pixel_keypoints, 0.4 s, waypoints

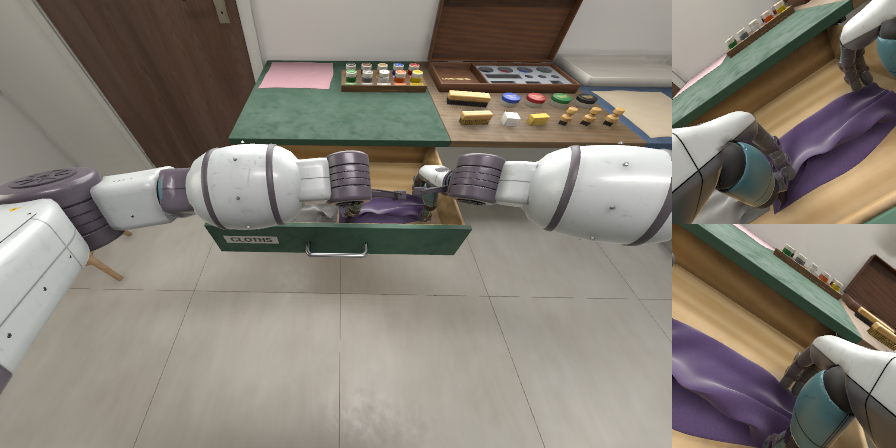R 245 -60 715, 0 54 84, 2 -84 54, 67, tips 22 14 153, 29 102 154, 6 102 154. L 44 -26 678, 0 63 77, -2 77 -63, 0, tips 22 -66 147, 33 -72 154, 6 -69 151. Base. Camera 1224, 0 -62 -79

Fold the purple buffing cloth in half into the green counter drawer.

R599424501588485505583452498t500500500i500500500m500500500 L517434501t504481489i497522490m500503498 B501500500
